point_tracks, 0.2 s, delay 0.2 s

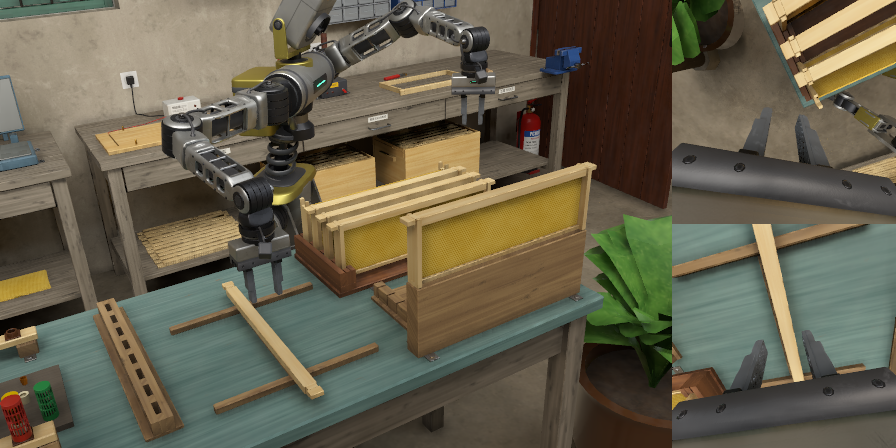R -141 135 1291, 7 91 42, -87 25 -41, 44. L 366 -280 1732, 6 90 43, -98 -3 20, 30. Base. Camera 801, -6 -90 -42
0: (257.5, 236.9, 1.241)
1: (279.0, 286.0, 1.305)
2: (249.5, 295.5, 1.278)
10: (472.6, 73.7, 1.681)
11: (461.8, 118.5, 1.737)
12: (481.0, 118.4, 1.727)
base: (0.000, 0.000, 0.000)

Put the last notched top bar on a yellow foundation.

0: (262.1, 269.3, 1.272)
1: (282.9, 315.7, 1.336)
2: (254.2, 325.7, 1.309)
10: (472.7, 73.8, 1.681)
11: (461.8, 118.6, 1.737)
12: (481.0, 118.5, 1.727)
